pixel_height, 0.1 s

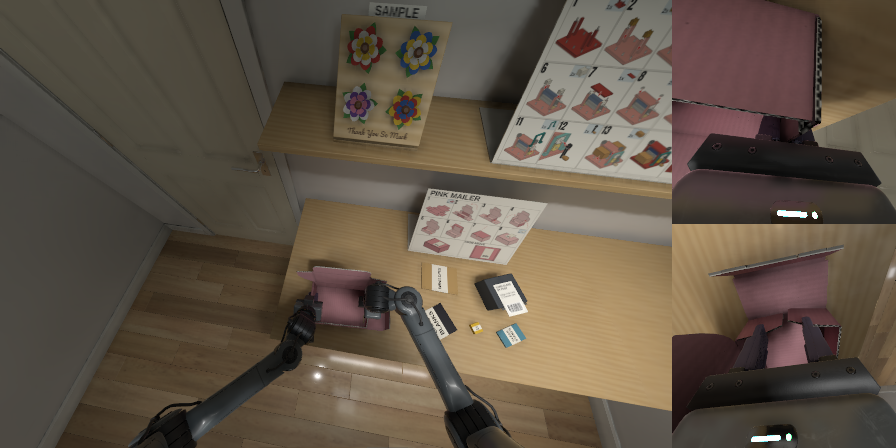R 120 870 104, 1 100 2, -9 2 -100, 49. L -90 916 144, 7 81 58, -99 1 10, 15. Base. Head 0 63. Camera 946, 0 89 45, 100 0 0

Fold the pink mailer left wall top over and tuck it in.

R367306065498500500503 L312297016500500501496 B500500500
